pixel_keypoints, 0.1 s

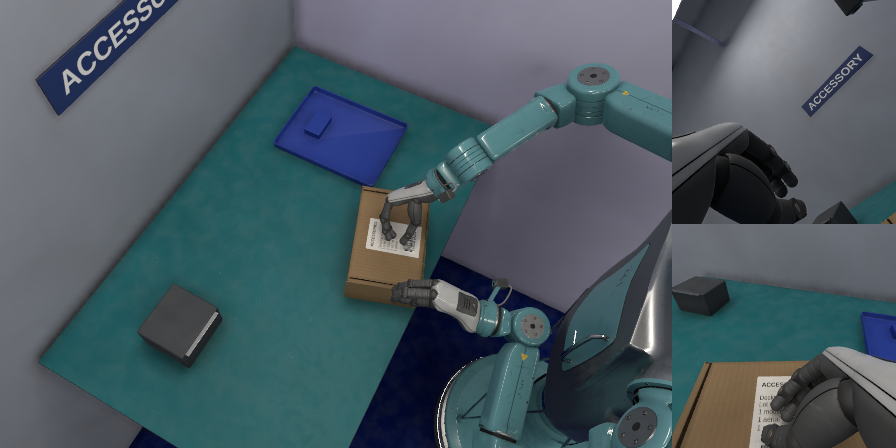R 129 26 1135, -14 90 40, -84 -33 44, 15, tips 15 31 124, 21 62 126, 4 60 124. L 121 132 986, -83 7 55, 51 48 72, 14, tips 15 -33 125, 21 -61 126, 4 -61 126. Base. Camera 1902, 3 -49 -87

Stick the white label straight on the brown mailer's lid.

R574436495572521493554511496t500500500i500500500m500502502 L627606500567610498562601502t499500500i500500500m500500500 B500500500
